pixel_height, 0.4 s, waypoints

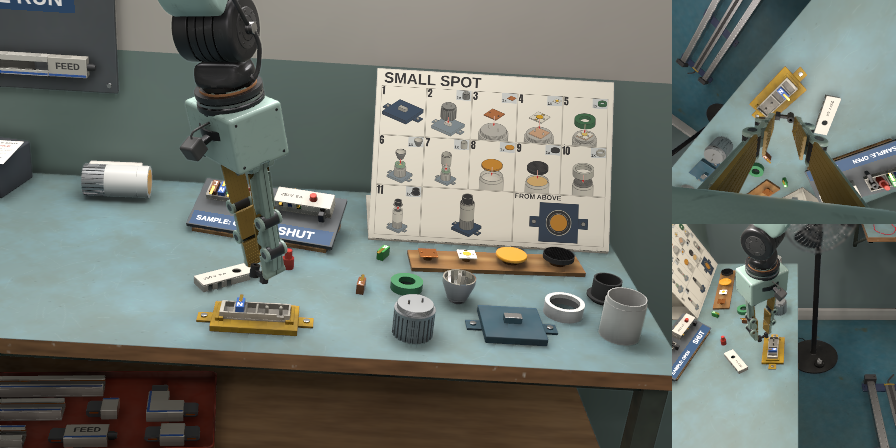R -71 598 1158, 19 98 9, -60 4 80, 37. Camera 688, 3 42 90, 100 -6 0

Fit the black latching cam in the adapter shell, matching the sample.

R272263089504543490496
